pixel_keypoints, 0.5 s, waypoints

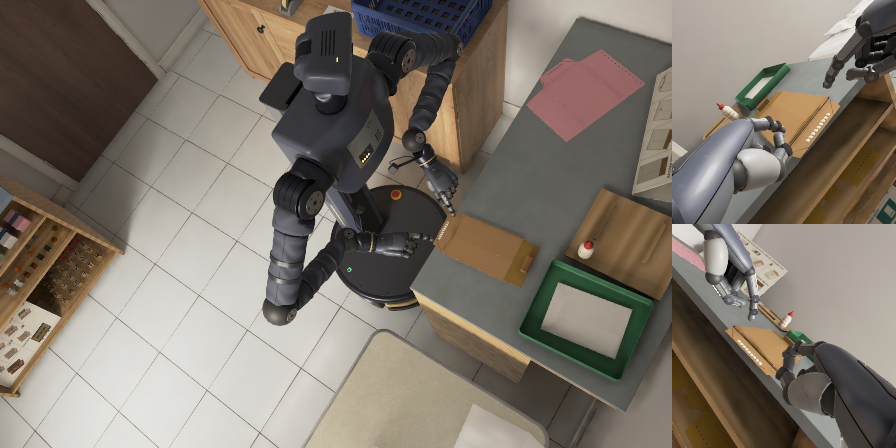R 247 71 1717, 72 30 63, 69 -20 -69, 0, tips 33 78 94, 28 109 122, 6 40 64, -10 38 59, -22 37 55. L 344 -77 1733, 38 53 76, -46 -61 65, 0, tips 33 -78 94, 29 -110 121, 5 -40 64, -10 -38 59, -22 -38 54. Base. Camera 2454, -25 -35 -90

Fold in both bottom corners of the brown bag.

R546515505570532504575530503i500499500m500500500r500500500l501500501 L598428500t500500500i500500500m500500500r500500500l500500500 B500500500
